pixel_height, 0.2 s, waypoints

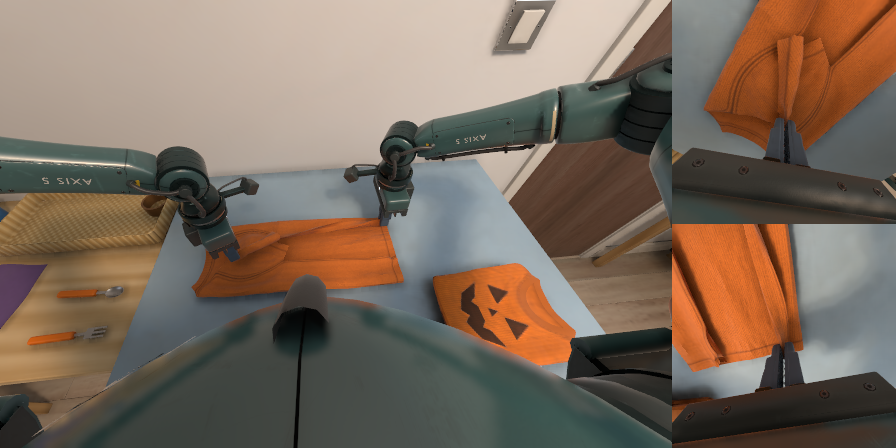R 116 456 376, 1 100 0, -11 0 99, 4. L -216 435 266, 0 100 -1, 52 -1 -85, 3. Base. Head -6 52. Camera 487, 0 78 62, 100 0 0

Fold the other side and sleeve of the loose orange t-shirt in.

R383220029500500501499 L232259046500505500501 B500500500
